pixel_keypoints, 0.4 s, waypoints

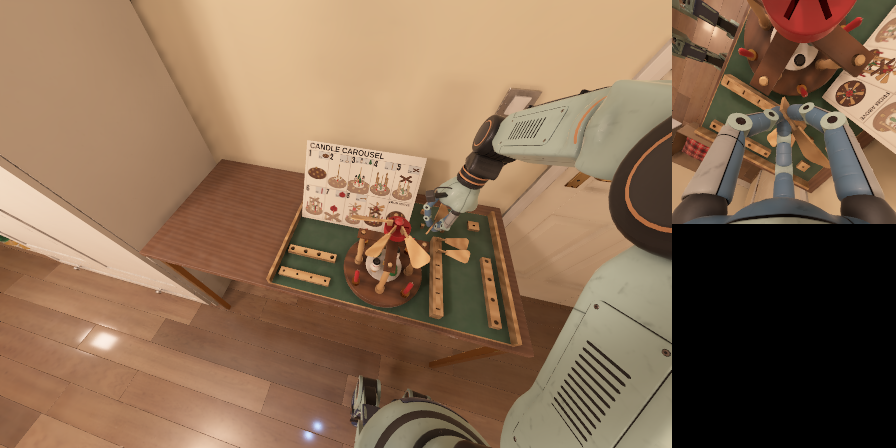R 271 4 613, -19 67 72, 19 -70 69, 1, tips 0 -6 146, 10 7 146, -6 3 146. Base. Camera 743, 0 -59 -81

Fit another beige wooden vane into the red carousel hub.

R610410417586476422583472413t500508496i488493493m510494494 B500500500
